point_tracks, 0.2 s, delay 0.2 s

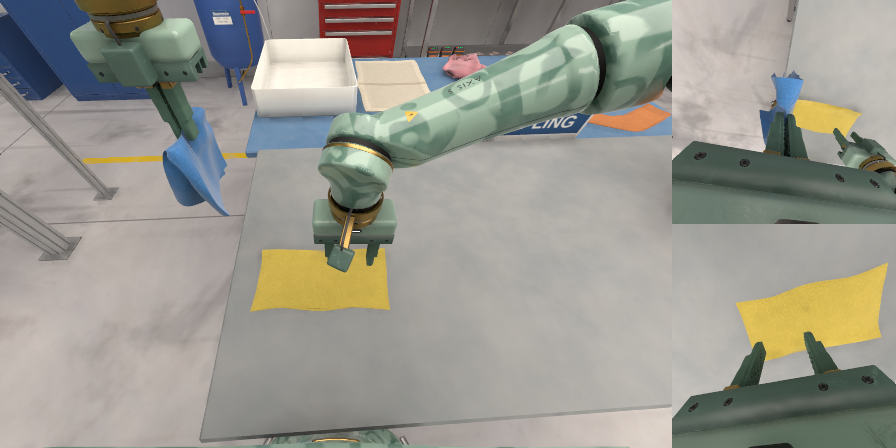R 24 57 448, 0 62 78, -100 0 0, 54. L -210 -132 369, 1 62 79, 100 -1 -1, 3. Base. Head 0 52. Camera 467, 0 -62 -78
0: (353.4, 209.5, 0.354)
1: (371.4, 256.4, 0.448)
2: (327.5, 256.4, 0.448)
10: (131.2, 24.6, 0.275)
11: (192.7, 128.3, 0.369)
12: (176.0, 128.5, 0.369)
base: (0.000, 0.000, 0.000)
head: (0.000, 0.900)

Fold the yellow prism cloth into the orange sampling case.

0: (322.9, 220.0, 0.370)
1: (346.2, 263.1, 0.464)
2: (303.8, 263.1, 0.464)
10: (90.2, 8.1, 0.257)
11: (166.2, 121.7, 0.351)
12: (147.2, 121.9, 0.351)
